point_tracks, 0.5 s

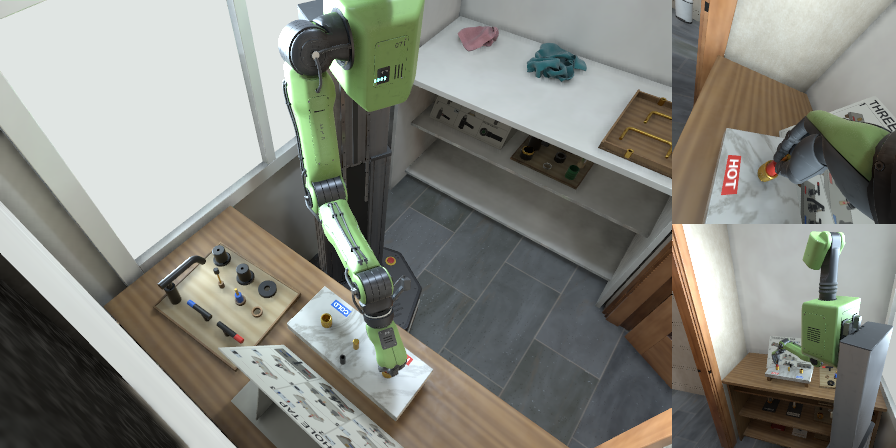R 124 321 1033, -2 60 80, 34 75 -56, 0, tips 15 41 123, 24 54 125, 6 47 123, -10 44 56. Camera 1160, -3 -61 -79
0: (394.9, 341.0, 0.938)
1: (386.5, 357.3, 1.039)
2: (390.1, 365.3, 1.028)
3: (0.015, 0.041, 0.123)
4: (0.024, 0.054, 0.125)
5: (0.006, 0.047, 0.123)
6: (-0.010, 0.044, 0.056)

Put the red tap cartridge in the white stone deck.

0: (393.1, 344.3, 0.949)
1: (384.6, 359.2, 1.051)
2: (388.0, 367.2, 1.041)
3: (0.016, 0.053, 0.119)
4: (0.022, 0.047, 0.123)
5: (0.006, 0.045, 0.122)
6: (-0.010, 0.044, 0.055)
